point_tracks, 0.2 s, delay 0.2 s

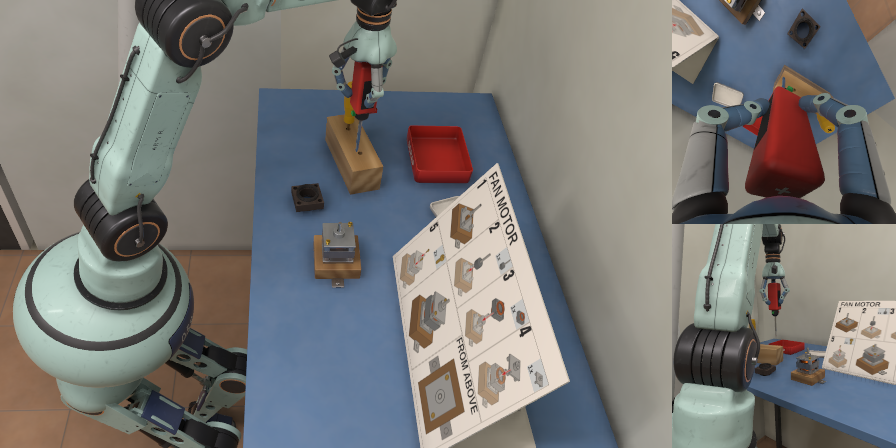R 54 -249 1202, -7 66 75, -31 -73 62, 40, tips 0 -26 145, 26 13 146, -26 13 146. Base. Camera 998, 7 -67 -74
0: (370.2, 36.0, 1.112)
1: (368.7, 101.4, 1.183)
2: (358.2, 82.4, 1.220)
3: (0.000, -0.026, 0.145)
4: (0.026, 0.013, 0.146)
5: (-0.026, 0.013, 0.146)
base: (0.000, 0.000, 0.000)

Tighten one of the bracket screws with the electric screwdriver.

0: (357.2, 63.8, 1.036)
1: (355.5, 129.0, 1.112)
2: (347.2, 112.8, 1.140)
3: (0.000, -0.005, 0.134)
4: (-0.007, -0.003, 0.126)
5: (0.007, -0.002, 0.127)
